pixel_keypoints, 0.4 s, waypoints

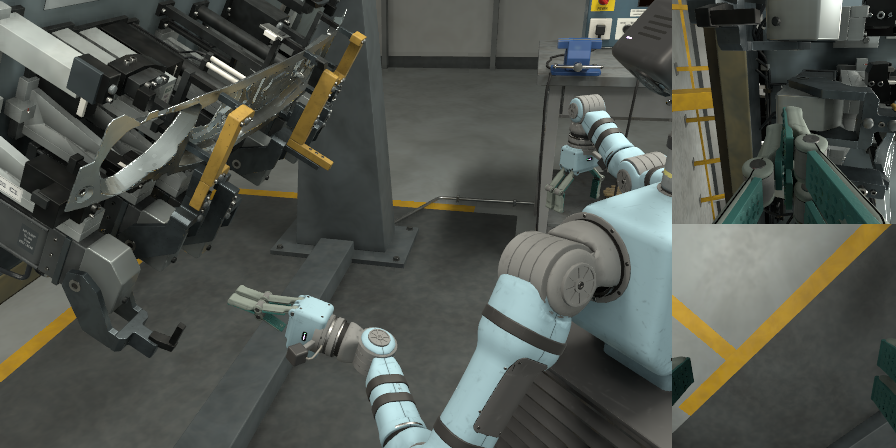R 572 -48 1483, 5 90 43, -88 24 -41, 120. L -153 124 1009, -93 -34 16, 22 -84 -50, 0. Camera 1373, -5 -90 -43

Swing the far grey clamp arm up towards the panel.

R742398500756459500714478500 L434766489367713482366726483
